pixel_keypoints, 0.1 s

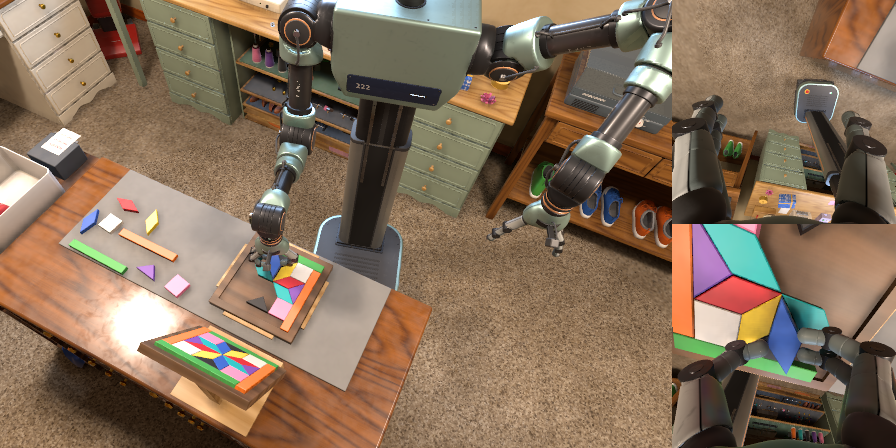R -175 113 1258, -6 53 84, -100 -8 -2, 28, tips 0 -24 130, 12 21 131, -12 21 131. L 436 41 1022, -6 54 84, -98 -18 5, 126, tips 0 75 145, 12 -74 147, -12 -74 147. Base. Camera 2084, 6 -54 -84

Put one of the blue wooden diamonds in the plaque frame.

R435527503444559502433558503t500504498i500497499m500497499 L710482500655517500718534500 B500500500
